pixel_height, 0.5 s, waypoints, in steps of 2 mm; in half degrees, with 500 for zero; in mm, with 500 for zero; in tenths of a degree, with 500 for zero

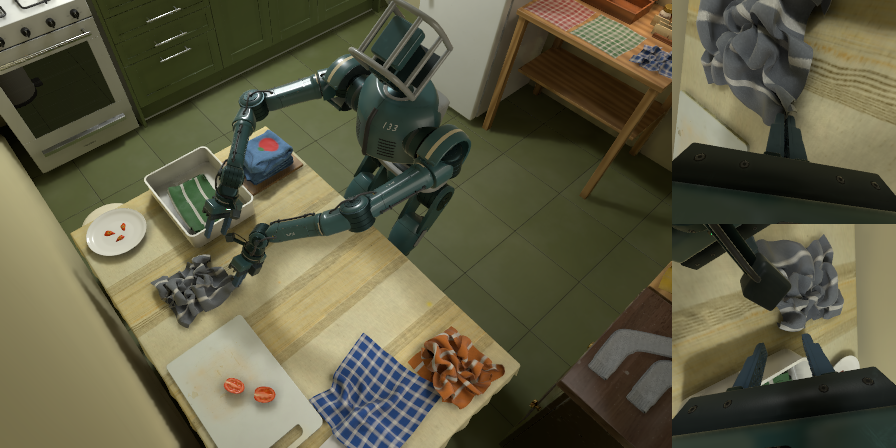R -373 1295 881, -35 87 -36, -69 -49 -53, 50. L -305 1390 756, -44 85 -27, 55 50 67, 3. Base. Camera 2180, 1 82 58, 100 -1 0

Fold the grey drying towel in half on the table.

R215231443 L255285403504486497501 B500500500
